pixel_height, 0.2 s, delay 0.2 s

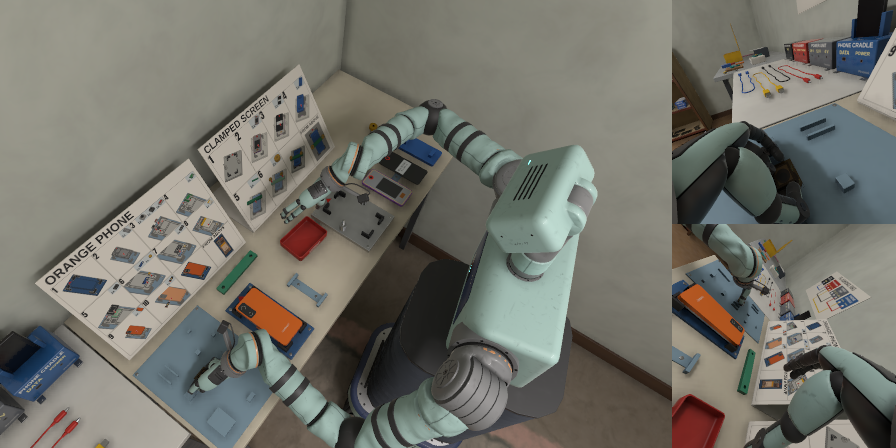R -23 920 592, -28 96 8, -81 -19 -55, 81, tips 13 -9 103, 18 88 104, 3 88 105. L -254 1103 232, -45 85 29, 55 0 84, 18, tips 14 -18 91, 14 -60 91, 5 -37 62. Base. Camera 1105, 6 85 52, 100 -7 0

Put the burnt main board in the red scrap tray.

R312179208502517512500t500499500i500500501m501500500 L201373001501500500499t500501500i499500501m500501500 B500500500
